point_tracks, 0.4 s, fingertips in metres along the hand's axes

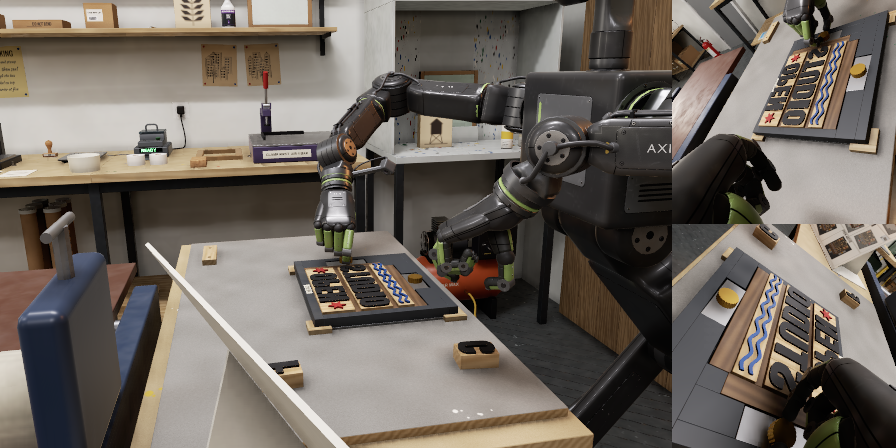R 17 73 1098, 2 97 26, -3 26 -97, 10, tips 18 29 107, 19 64 108, 6 45 63, -10 42 56, -22 42 51. L 177 85 756, 2 97 26, 82 13 -55, 21, tips 16 -22 107, 17 -71 108, 6 -44 74, -10 -40 66, -21 -39 59. Base. Camera 386, -2 -97 -26
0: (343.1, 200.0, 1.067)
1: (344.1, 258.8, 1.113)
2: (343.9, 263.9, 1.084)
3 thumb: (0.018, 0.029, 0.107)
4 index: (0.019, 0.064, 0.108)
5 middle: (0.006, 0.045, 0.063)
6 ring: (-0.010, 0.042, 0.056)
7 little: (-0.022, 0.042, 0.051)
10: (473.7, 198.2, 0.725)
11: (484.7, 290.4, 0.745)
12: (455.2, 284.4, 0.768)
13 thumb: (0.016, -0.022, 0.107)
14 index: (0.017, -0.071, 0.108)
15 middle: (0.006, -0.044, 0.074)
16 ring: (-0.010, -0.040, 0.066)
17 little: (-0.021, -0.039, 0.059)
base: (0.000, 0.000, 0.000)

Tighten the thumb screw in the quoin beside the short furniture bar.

0: (343.4, 200.3, 1.068)
1: (345.9, 260.1, 1.108)
2: (342.1, 263.3, 1.090)
3 thumb: (0.018, 0.036, 0.103)
4 index: (0.020, 0.053, 0.103)
7 little: (-0.021, 0.042, 0.051)
10: (473.4, 198.3, 0.725)
11: (484.6, 290.6, 0.745)
12: (454.7, 284.5, 0.768)
15 middle: (0.006, -0.044, 0.073)
16 ring: (-0.010, -0.040, 0.065)
